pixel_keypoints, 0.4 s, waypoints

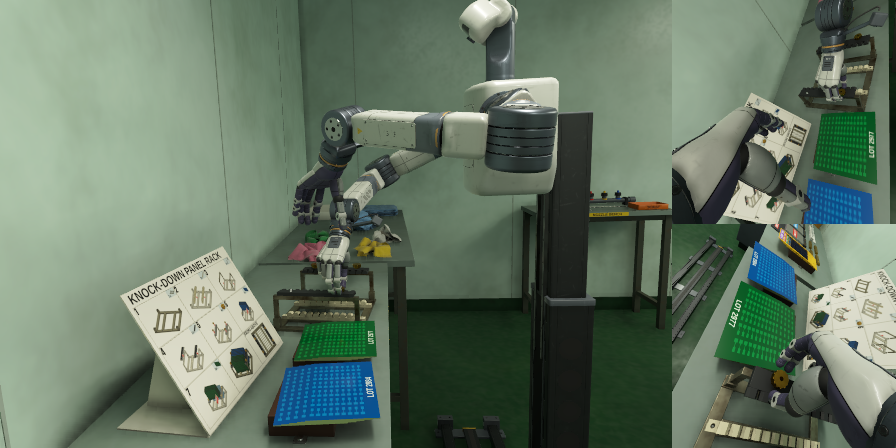R 10 172 1326, 5 98 17, -37 18 -91, 33, tips 15 23 125, 24 71 125, 7 71 125, -10 40 65, -21 38 58. L -20 -5 1037, 4 99 17, 57 11 -82, 96, tips 15 12 123, 21 -106 124, 4 -106 125, -13 -107 122, -28 -104 102. Base. Camera 1336, -5 -99 -16

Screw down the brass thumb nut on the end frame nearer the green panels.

R499527498499587502505597494t500500500i500500500r500500500l500500500 L486410500505499500475491499 B500500500
